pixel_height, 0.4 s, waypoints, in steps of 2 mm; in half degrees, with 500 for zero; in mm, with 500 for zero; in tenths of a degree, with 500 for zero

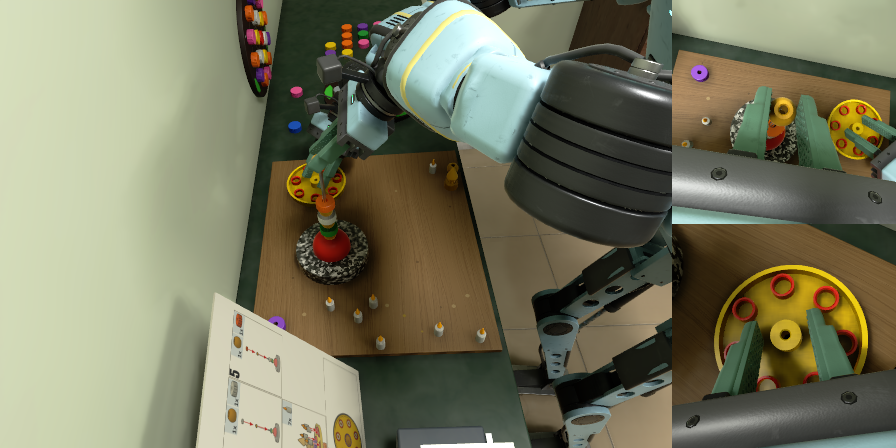R -99 681 697, -50 73 -47, -69 0 73, 37. L -64 461 515, -68 73 2, 3 0 100, 21. Base. Camera 1535, -6 77 64, 100 8 0

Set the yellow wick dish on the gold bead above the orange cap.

R315176427500500500463 L321180512500500500479 B500500500
